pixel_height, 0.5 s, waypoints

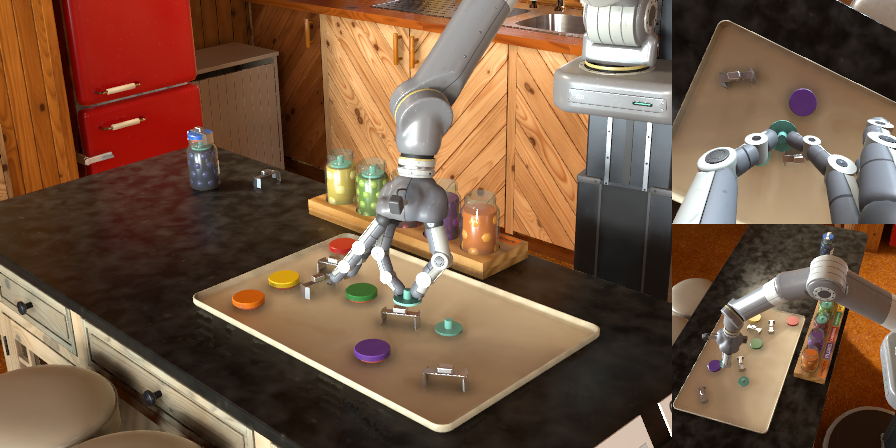R 81 703 1441, -12 96 -24, -91 0 42, 10, tips 0 -21 176, 30 112 168, 0 13 178, -30 111 167. Base. Camera 816, -2 38 92, 100 5 0

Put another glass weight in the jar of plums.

R417236144501457499490t500503499i500505496m500496499r500499500 B500500500
